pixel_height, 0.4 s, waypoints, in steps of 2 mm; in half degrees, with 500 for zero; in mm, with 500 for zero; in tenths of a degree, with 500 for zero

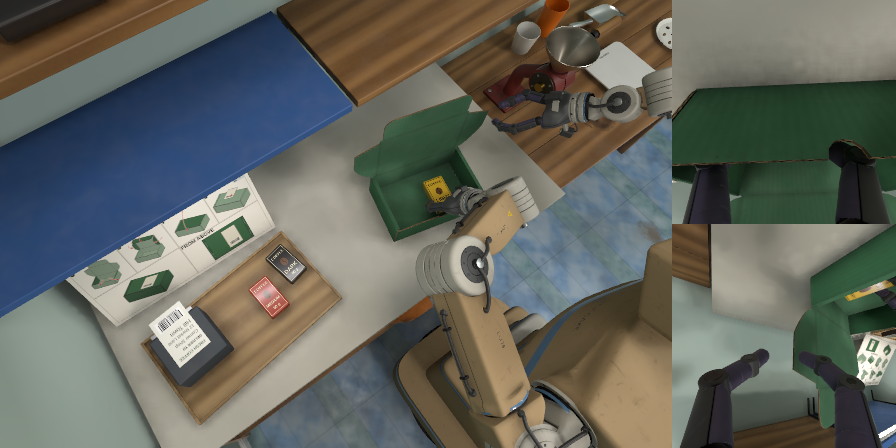R 378 848 618, -74 58 34, -42 0 -91, 34, tips 0 -25 146, 0 25 146. L 265 998 474, -18 87 46, -93 0 -37, 46, tips 0 30 146, 0 -33 146. Base. Camera 1874, 0 93 38, 100 0 0

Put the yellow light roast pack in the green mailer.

R501112513500500500501t500500500i500500500 L442197441500499500502t500502500i500498500 B500500500
